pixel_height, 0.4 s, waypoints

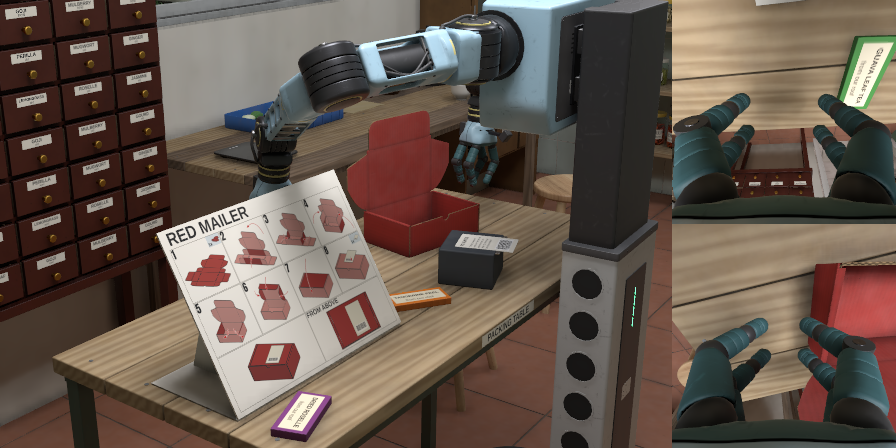R 311 633 2130, -8 99 -7, -75 -10 -65, 29, tips 18 -23 131, 19 23 131, -19 23 131, -19 -22 131. L -135 634 1721, -9 99 11, -69 2 -72, 65, tips 18 41 131, 19 -40 131, -19 -40 131, -19 40 131. Base. Camera 739, 0 33 94, 100 1 0

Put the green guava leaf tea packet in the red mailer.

R473177106500500500501t500500500i500501500m500501500r500499500 L221272076483496486504t500502500i500499500m500498500r500501500 B500500500
